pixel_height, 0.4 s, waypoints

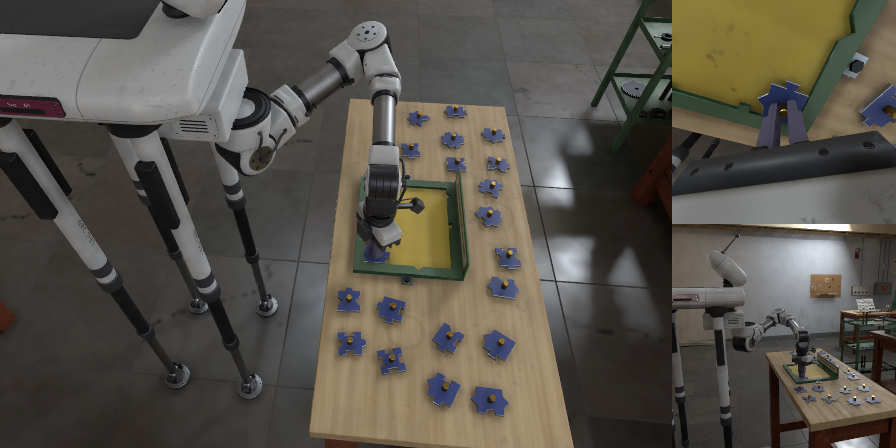R 87 888 631, 0 100 0, 46 0 -89, 11. Base. Camera 916, 0 78 62, 100 0 0

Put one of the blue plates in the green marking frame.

R374249029500500500513 B500500500
